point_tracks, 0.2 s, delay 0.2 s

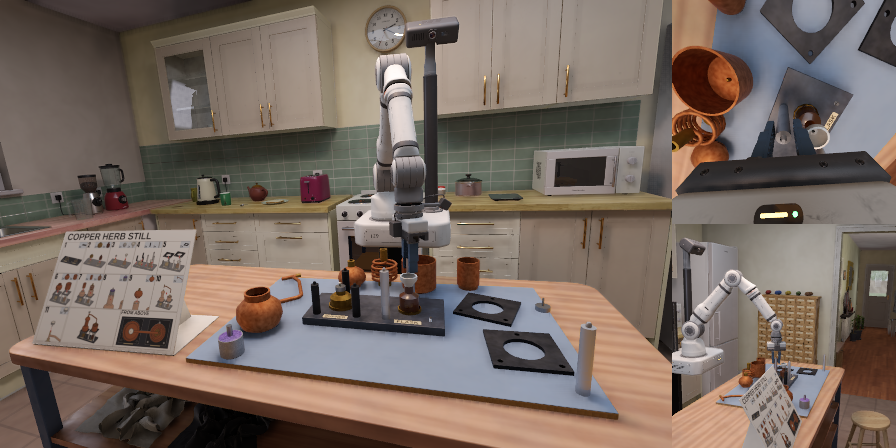R 180 100 827, 6 98 20, 18 19 -97, 26. Base. Camera 402, -7 -98 -20
0: (408.0, 215.8, 0.803)
1: (405.6, 261.6, 0.849)
2: (412.8, 267.3, 0.805)
base: (0.000, 0.000, 0.000)

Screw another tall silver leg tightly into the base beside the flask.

0: (407.9, 215.5, 0.804)
1: (400.0, 263.1, 0.838)
2: (418.5, 264.8, 0.817)
